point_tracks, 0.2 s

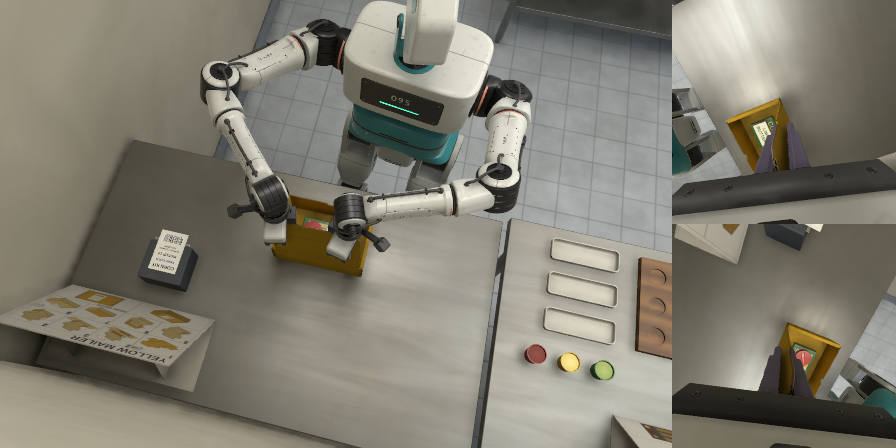R -135 29 1296, -1 35 94, 0 -94 35, 12. L 29 66 1284, 0 35 94, -46 83 -31, 12. Base. Camera 2272, 0 -35 -93
0: (276.0, 217.5, 1.184)
1: (280.5, 240.9, 1.291)
2: (281.0, 228.9, 1.302)
10: (347.7, 233.7, 1.172)
11: (343.8, 255.6, 1.279)
12: (349.6, 244.5, 1.289)
base: (0.000, 0.000, 0.000)

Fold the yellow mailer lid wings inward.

0: (276.8, 219.7, 1.182)
1: (280.7, 242.1, 1.290)
2: (282.8, 232.5, 1.299)
10: (346.0, 235.3, 1.170)
11: (343.2, 256.5, 1.278)
12: (346.4, 246.8, 1.287)
